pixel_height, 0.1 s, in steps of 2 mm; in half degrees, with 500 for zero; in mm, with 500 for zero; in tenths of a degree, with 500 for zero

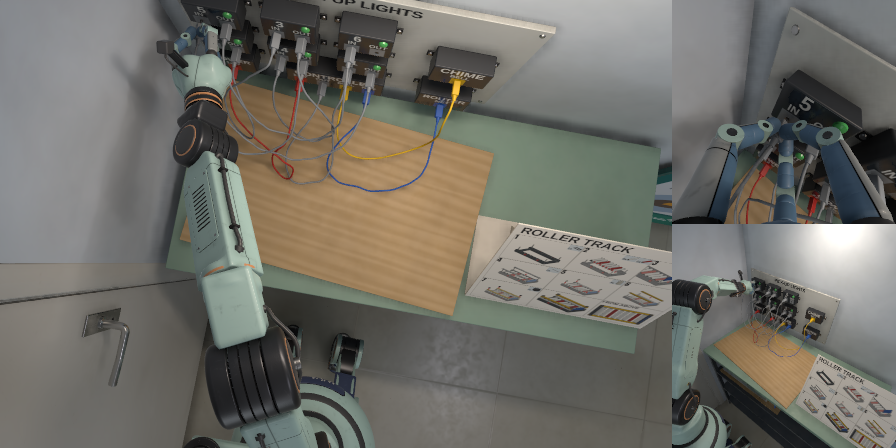R -218 835 400, -15 38 91, 99 13 10, 4, tips 0 -13 146, 2 1 141, -12 10 146. Base. Camera 2015, 2 100 8, 100 -2 0

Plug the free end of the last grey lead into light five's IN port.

R200032590500500500496t500513494i494496497m516488491 B500500500
